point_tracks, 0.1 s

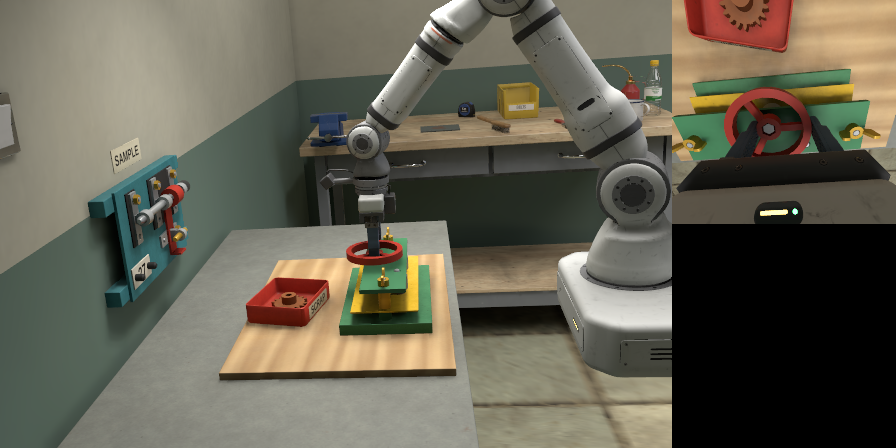R 80 51 1433, 8 95 29, 10 -30 95, 71. Base. Camera 589, -8 -95 -29
0: (370.7, 190.7, 1.398)
1: (373.4, 256.0, 1.390)
2: (375.6, 241.0, 1.476)
base: (0.000, 0.000, 0.000)

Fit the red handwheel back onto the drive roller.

0: (370.7, 191.7, 1.399)
1: (373.2, 258.2, 1.384)
2: (375.7, 240.9, 1.483)
